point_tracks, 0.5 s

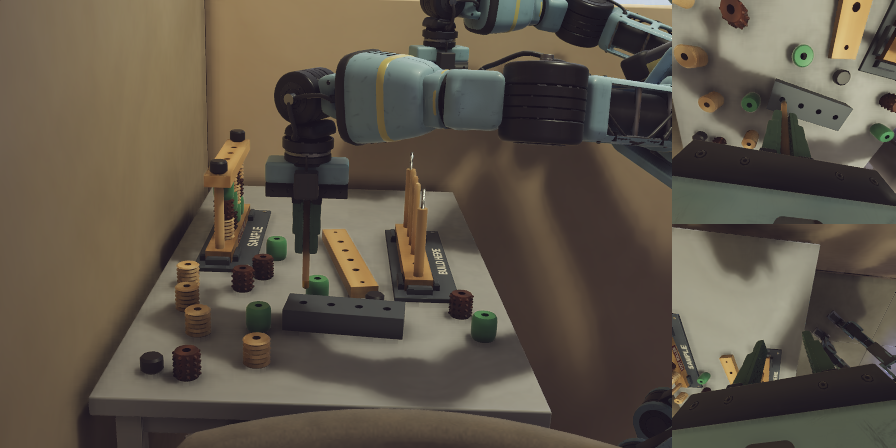R 199 -235 1642, -3 95 31, 95 -6 30, 50. L -42 28 1141, -3 95 31, 100 3 0, 9. Base. Camera 504, 3 -95 -31
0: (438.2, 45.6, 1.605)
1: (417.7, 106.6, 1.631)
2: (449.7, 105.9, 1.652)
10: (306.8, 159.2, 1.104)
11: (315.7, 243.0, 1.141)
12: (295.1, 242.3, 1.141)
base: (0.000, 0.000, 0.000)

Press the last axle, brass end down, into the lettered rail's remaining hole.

0: (438.1, 45.7, 1.605)
1: (417.7, 106.6, 1.631)
2: (449.7, 105.9, 1.652)
10: (344.0, 119.8, 1.157)
11: (348.4, 200.9, 1.194)
12: (334.7, 200.5, 1.194)
